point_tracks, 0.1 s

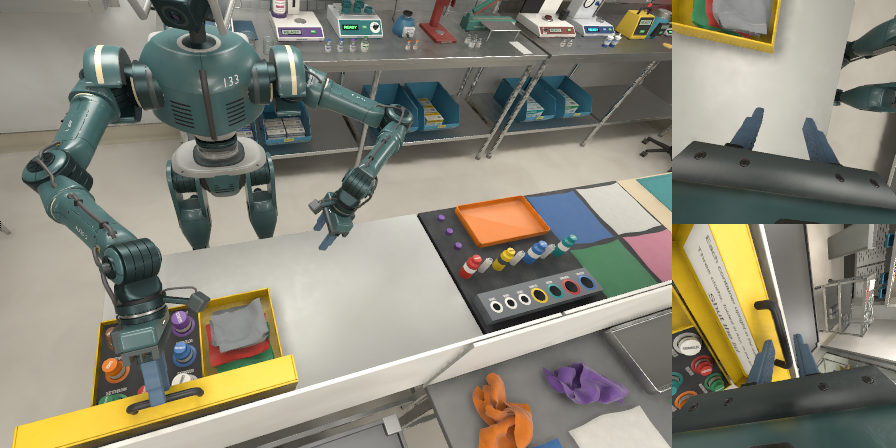R -277 260 545, 13 98 13, 29 9 -95, 28. L -41 34 951, -44 62 65, -25 -78 57, 56. Base. Camera 961, 13 -62 -77
0: (143.6, 316.5, 0.530)
1: (161.4, 381.2, 0.568)
2: (155.7, 397.7, 0.523)
10: (339.8, 207.2, 0.873)
11: (316.9, 224.7, 0.973)
12: (323.0, 246.9, 0.929)
base: (0.000, 0.000, 0.000)

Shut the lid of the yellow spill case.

0: (144.3, 320.2, 0.531)
1: (161.5, 385.8, 0.565)
2: (156.7, 400.1, 0.527)
